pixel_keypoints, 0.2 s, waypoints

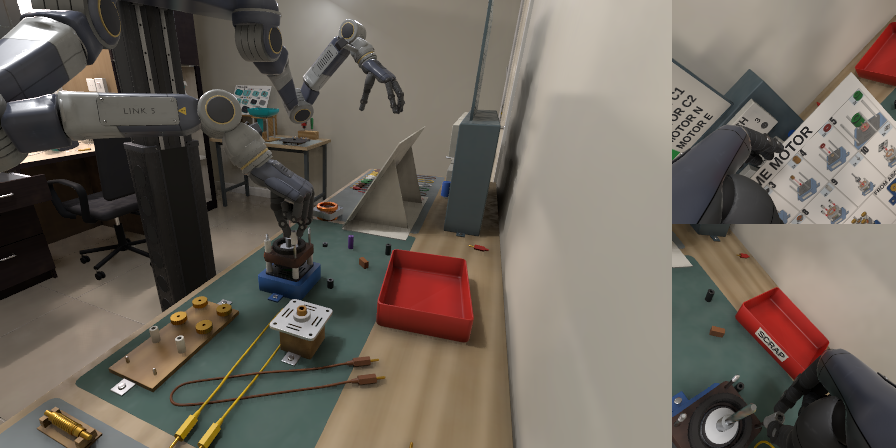R -79 12 636, -1 92 39, 100 3 -5, 0, tips 15 35 124, 16 57 126, 7 43 69, -10 40 61, -21 40 55. L 130 -352 1020, -2 92 39, -81 -24 53, 96, tips 15 12 123, 21 -106 124, 4 -106 125, -13 -107 122, -28 -104 102. Base. Camera 1202, 2 -92 -39

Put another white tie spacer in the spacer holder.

R449393466445489468459490468t501511497i502487495m500500498r500500498l500500499 L544261500525325500559328500 B500500500
